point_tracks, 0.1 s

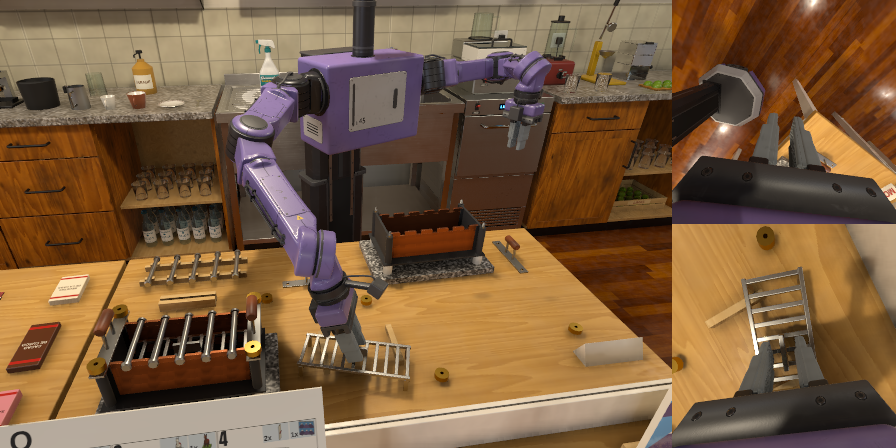R 35 224 790, 33 85 41, -17 48 -86, 30. L 528 -234 1269, 0 87 50, 59 40 -70, 18. Base. Camera 636, 0 -87 -49
0: (332.0, 294.8, 0.741)
1: (356.0, 336.5, 0.811)
2: (352.4, 356.4, 0.768)
10: (524.1, 101.7, 1.210)
11: (521.2, 144.8, 1.256)
12: (509.6, 141.2, 1.283)
base: (0.000, 0.000, 0.000)

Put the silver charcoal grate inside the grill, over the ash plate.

0: (332.1, 294.9, 0.741)
1: (355.0, 342.3, 0.798)
2: (353.5, 350.3, 0.781)
10: (524.1, 101.7, 1.210)
11: (521.2, 144.8, 1.256)
12: (509.6, 141.3, 1.283)
